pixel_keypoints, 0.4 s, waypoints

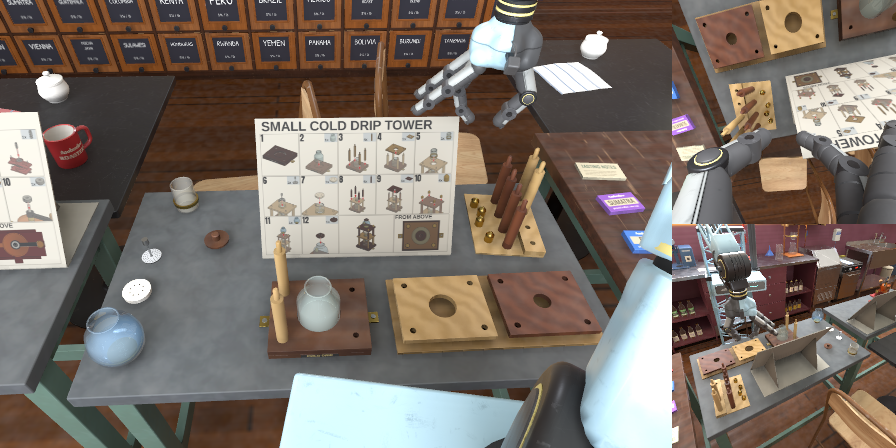R 279 -205 840, -2 71 70, -98 -16 14, 33, tips 0 -29 175, 30 125 157, 0 27 178, -30 124 157. Camera 765, 1 -70 -71

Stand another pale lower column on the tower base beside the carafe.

R723234579715326566686316578t500500500i500499501m500501500r500500500
